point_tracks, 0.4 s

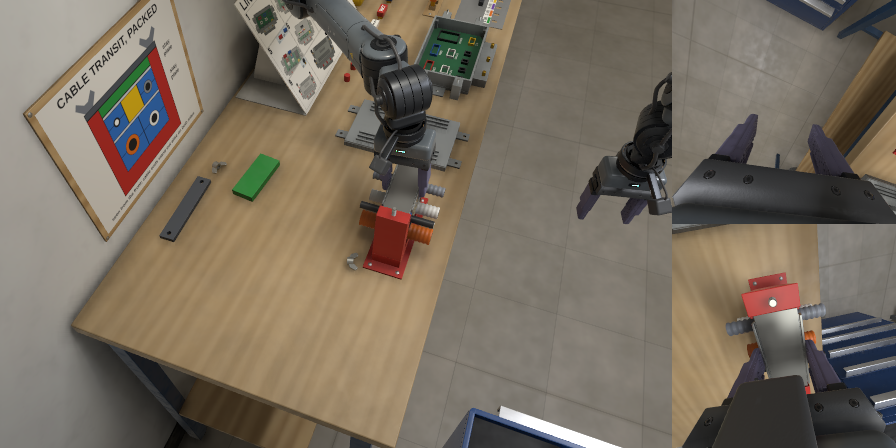R 126 -73 960, 11 61 79, 94 21 -29, 57. L 493 -22 966, 0 58 82, -99 -11 7, 70. Base. Camera 894, 0 -58 -81
0: (403.8, 134.3, 0.866)
1: (383.6, 179.2, 0.971)
2: (424.7, 187.0, 0.949)
10: (634.1, 167.7, 0.868)
11: (578.6, 208.5, 0.969)
12: (628.8, 213.7, 0.962)
base: (0.000, 0.000, 0.000)

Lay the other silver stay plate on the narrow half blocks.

0: (405.8, 136.2, 0.866)
1: (385.3, 180.1, 0.971)
2: (421.0, 188.2, 0.954)
10: (634.1, 167.8, 0.868)
11: (578.5, 208.6, 0.969)
12: (628.8, 213.8, 0.962)
